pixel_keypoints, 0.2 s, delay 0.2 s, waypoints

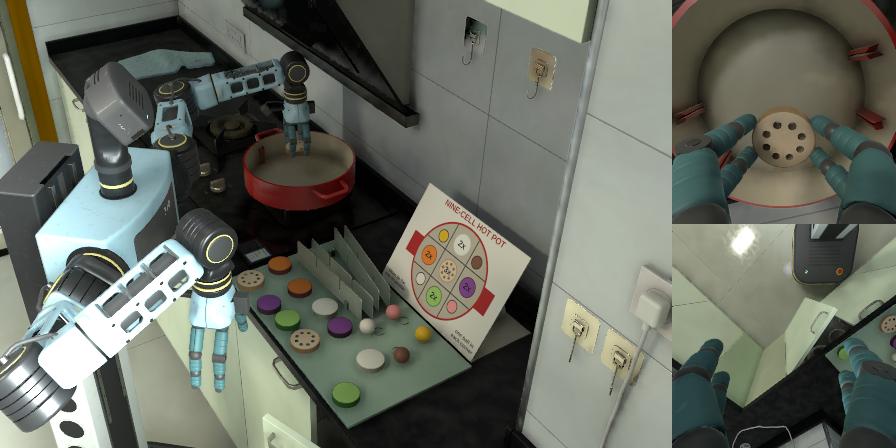R -182 200 1234, 0 82 58, 17 -57 80, 112, tips 19 -66 131, 19 66 131, -19 66 131, -19 -66 131. L -103 -210 2092, 0 81 58, -22 -57 80, 50, tips 19 33 131, 19 -34 131, -19 -35 131, -19 34 131. Base. Camera 1213, 0 -82 -58

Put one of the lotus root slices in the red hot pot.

R377601500371734500396647500t500500500i500500500m500500500r500500500 L461358518461408516465426519t500499501i500502500m500503500r500498501 B500500500
